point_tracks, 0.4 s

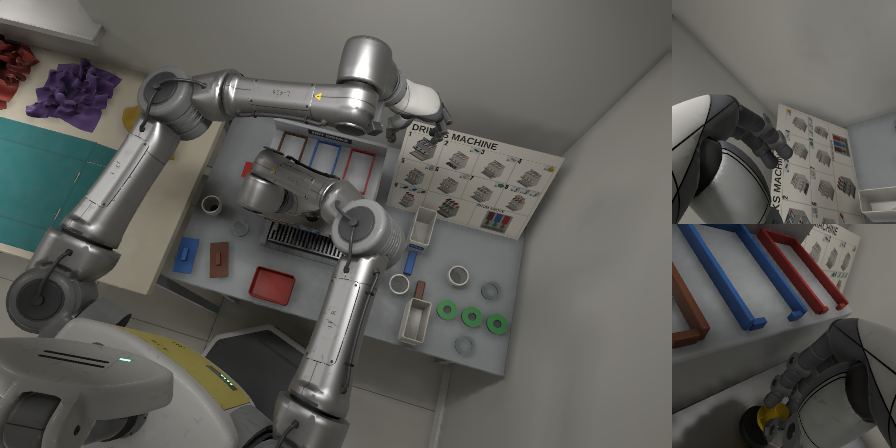R -66 -37 1155, 3 34 94, 97 -24 5, 6, tips 16 38 134, 27 61 136, 6 59 134, -11 47 61. L 155 -174 857, 1 33 94, -99 11 -3, 67, tips 12 -9 134, 26 -92 136, 7 -93 135, -11 -44 71. Base. Camera 1271, 0 -33 -94
0: (306.3, 191.0, 1.042)
1: (305.8, 210.4, 1.154)
2: (315.2, 208.1, 1.155)
3: (0.016, 0.038, 0.134)
4: (0.027, 0.061, 0.136)
5: (0.006, 0.059, 0.134)
6: (-0.011, 0.047, 0.061)
10: (423.9, 100.0, 0.744)
11: (391.1, 138.2, 0.856)
12: (434.0, 133.7, 0.859)
13: (0.012, -0.009, 0.134)
14: (0.026, -0.092, 0.136)
15: (0.007, -0.093, 0.135)
16: (-0.011, -0.044, 0.071)
base: (0.000, 0.000, 0.000)

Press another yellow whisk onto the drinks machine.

0: (304.5, 192.8, 1.053)
1: (306.6, 211.8, 1.165)
2: (313.8, 210.0, 1.166)
3: (0.016, 0.048, 0.131)
4: (0.024, 0.052, 0.133)
5: (0.006, 0.057, 0.133)
6: (-0.011, 0.046, 0.061)
10: (423.7, 99.9, 0.744)
11: (391.0, 138.0, 0.856)
12: (433.7, 133.6, 0.859)
15: (0.007, -0.092, 0.135)
